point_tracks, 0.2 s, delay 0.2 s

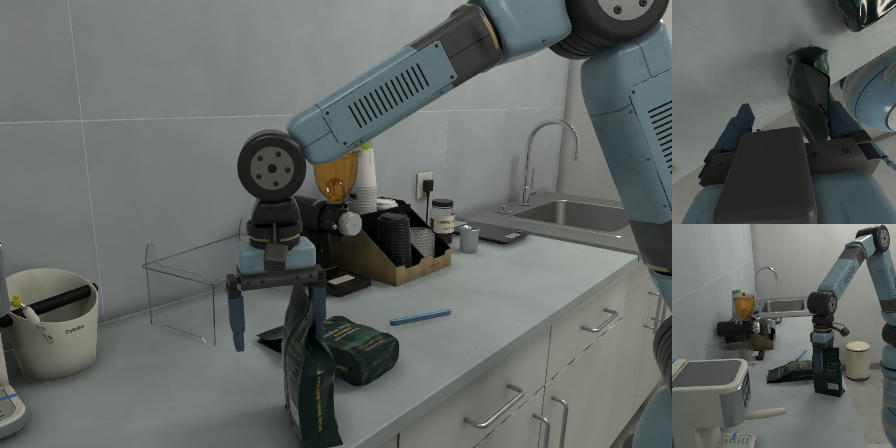R -76 143 678, 1 97 24, 95 -9 30, 94. Camera 446, 0 -97 -24
0: (274.1, 244.4, 0.649)
1: (234.3, 338.2, 0.662)
2: (319.2, 325.4, 0.695)

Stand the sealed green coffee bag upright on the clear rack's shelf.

0: (276.4, 241.3, 0.649)
1: (235.4, 334.8, 0.661)
2: (320.5, 323.1, 0.695)
